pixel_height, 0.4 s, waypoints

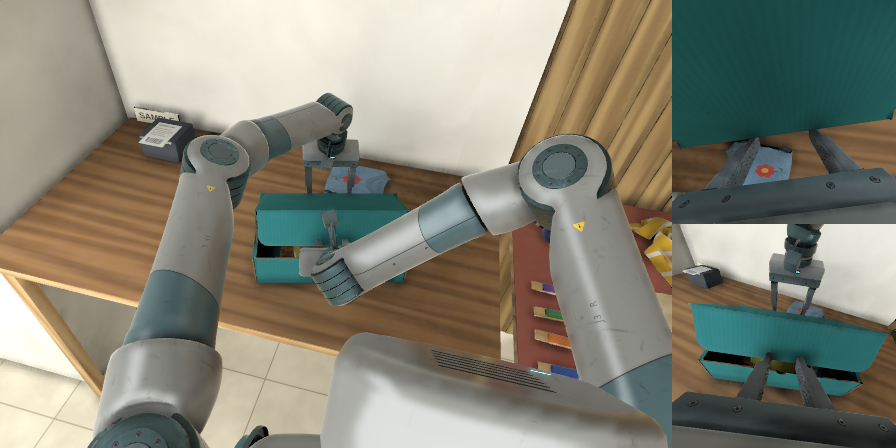R 17 699 641, -3 60 80, 100 0 4, 44. L 9 755 882, 0 98 18, -100 0 -3, 89. Base. Camera 840, 2 70 71, 100 -3 0

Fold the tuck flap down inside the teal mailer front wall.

R331242135500500500500 L329192082499500500501 B500500500
